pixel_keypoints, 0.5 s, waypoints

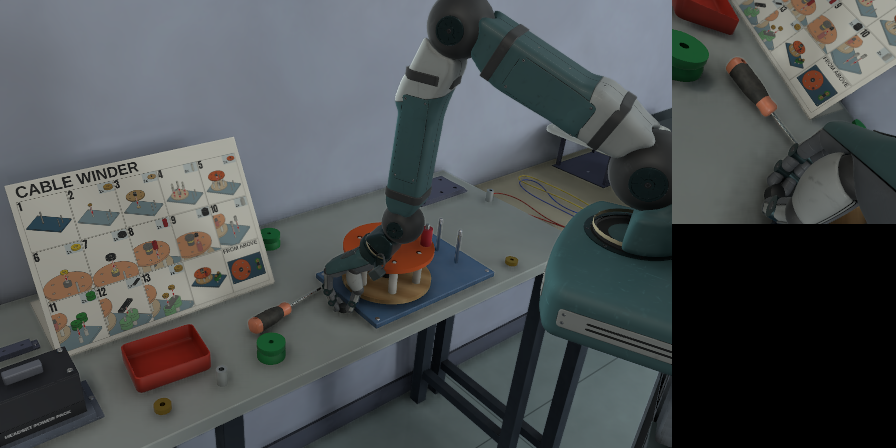R 15 160 1282, 1 88 47, -87 -23 44, 10, tips 15 34 124, 24 58 126, 7 60 125. Base. Camera 787, 3 -87 -49

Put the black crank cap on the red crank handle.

R515459460520546463511541460t502518493i498491497m500492497 B500500500
